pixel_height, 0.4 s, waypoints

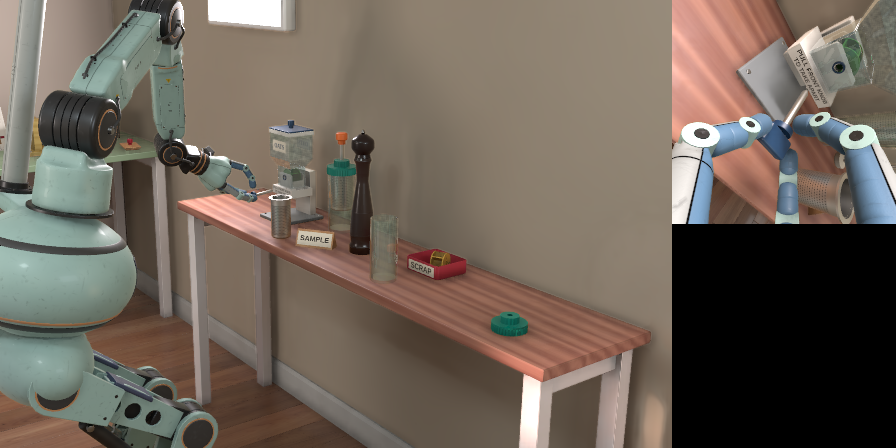R -231 554 2285, 70 55 45, 70 -43 -57, 30, tips 0 -21 145, 15 9 146, -23 19 150. Base. Camera 649, 0 27 96, 100 0 0

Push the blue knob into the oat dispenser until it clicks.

R255176128497504503485t500511495i500500500m511486495 B500500500
